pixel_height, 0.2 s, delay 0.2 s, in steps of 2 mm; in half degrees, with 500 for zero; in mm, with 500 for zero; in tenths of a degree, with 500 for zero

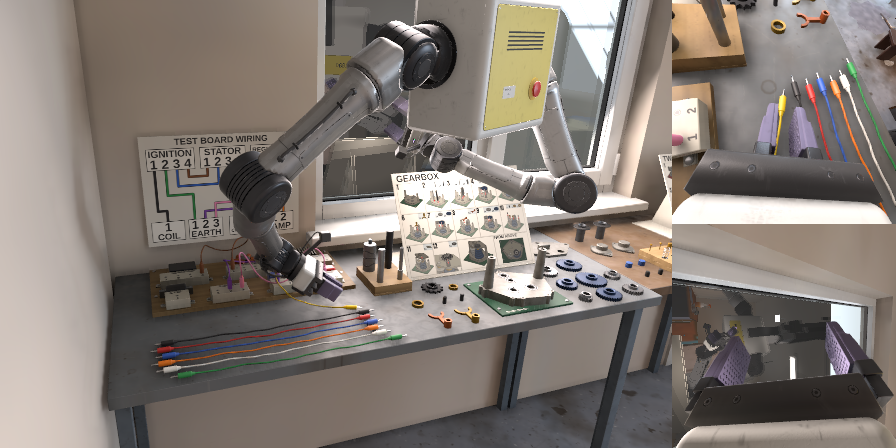R 165 226 1446, -75 -48 46, 10 -76 -64, 94. L 12 601 1153, 84 54 -1, -1 0 -100, 17. Base. Camera 1411, 1 35 94, 100 -3 0

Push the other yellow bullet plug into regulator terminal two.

R394116592 L347297395500502500500 B500500500
